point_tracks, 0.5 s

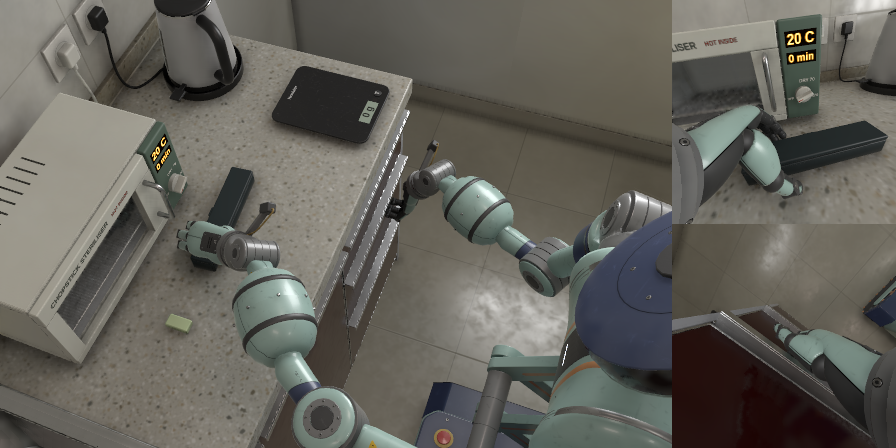R 103 -77 1763, -85 -8 53, 40 55 73, 0, tips 65 96 80, 23 80 105, 5 84 110, -13 78 106. L -227 24 1383, 1 7 100, 97 23 -3, 70, tips 15 -4 124, 21 -89 125, 4 -90 125, -12 -90 122. Camera 1987, -5 -54 -84
0: (422.3, 194.4, 1.700)
1: (375.9, 188.9, 1.756)
2: (378.8, 193.7, 1.770)
3: (0.065, 0.096, 0.080)
4: (0.023, 0.080, 0.105)
5: (0.005, 0.084, 0.110)
6: (-0.013, 0.078, 0.106)
10: (203.4, 232.5, 1.263)
11: (238.6, 241.2, 1.382)
12: (192.9, 230.4, 1.384)
13: (0.015, -0.004, 0.124)
14: (0.021, -0.089, 0.125)
15: (0.004, -0.090, 0.125)
16: (-0.012, -0.090, 0.122)

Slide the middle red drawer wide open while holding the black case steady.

0: (421.5, 192.0, 1.694)
1: (374.9, 186.4, 1.749)
2: (377.8, 191.3, 1.764)
4: (0.023, 0.081, 0.105)
5: (0.005, 0.084, 0.112)
10: (203.2, 232.5, 1.263)
11: (234.5, 240.4, 1.382)
12: (196.6, 231.5, 1.384)
13: (0.015, -0.014, 0.124)
14: (0.021, -0.081, 0.125)
15: (0.004, -0.081, 0.125)
16: (-0.012, -0.081, 0.122)
